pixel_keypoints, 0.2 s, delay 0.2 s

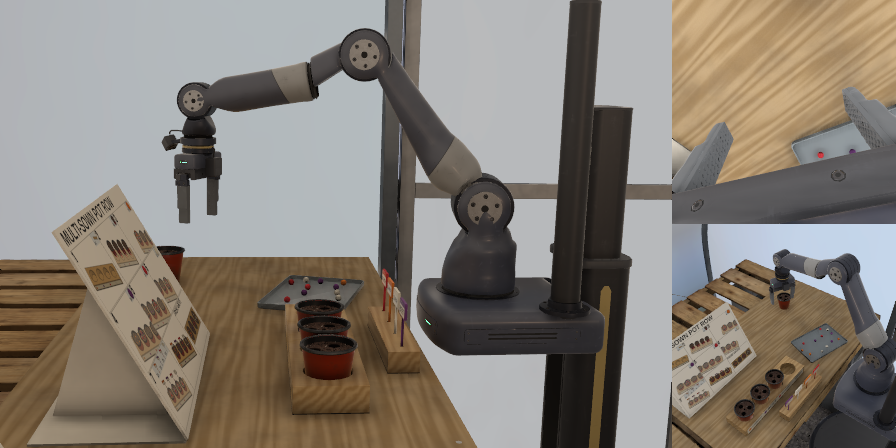R -275 -22 1635, -2 98 17, 34 -15 93, 100. Base. Camera 447, 2 -98 -18

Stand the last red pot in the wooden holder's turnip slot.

R341405547328497548354483546 B500500500
